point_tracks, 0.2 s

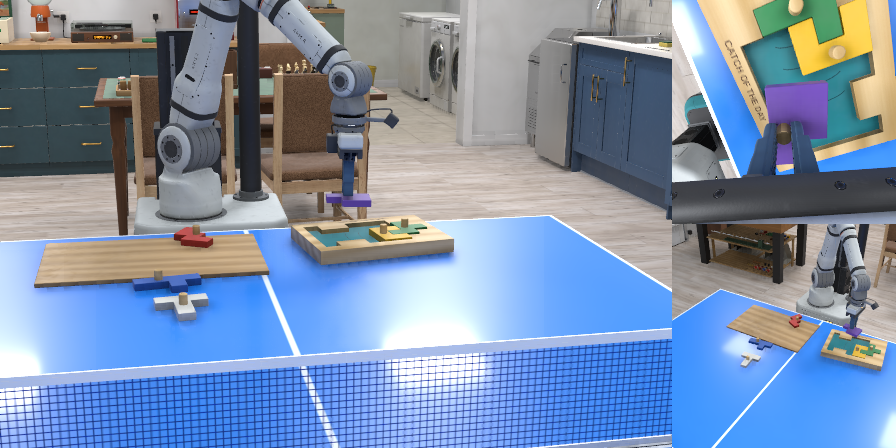R 24 -72 2029, -2 97 26, 7 26 -96, 13. Camera 581, 0 -97 -26
0: (348.1, 130.0, 1.998)
1: (346.0, 186.0, 2.045)
2: (347.4, 189.7, 2.013)

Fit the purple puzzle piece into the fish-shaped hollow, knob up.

0: (363.4, 139.2, 2.022)
1: (360.6, 195.1, 2.063)
2: (363.6, 197.4, 2.044)
